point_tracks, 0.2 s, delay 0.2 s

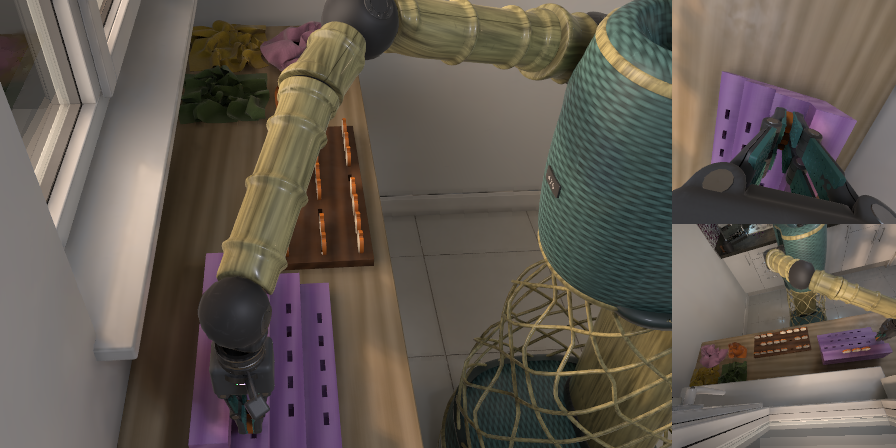R -125 274 994, -1 72 70, -100 4 -5, 7. Camera 1026, 1 -72 -69
0: (241.7, 364.7, 0.911)
1: (258.2, 411.7, 0.995)
2: (239.3, 412.7, 0.994)

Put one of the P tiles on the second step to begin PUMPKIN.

0: (243.5, 366.3, 0.914)
1: (257.5, 413.1, 0.998)
2: (243.3, 413.9, 0.997)
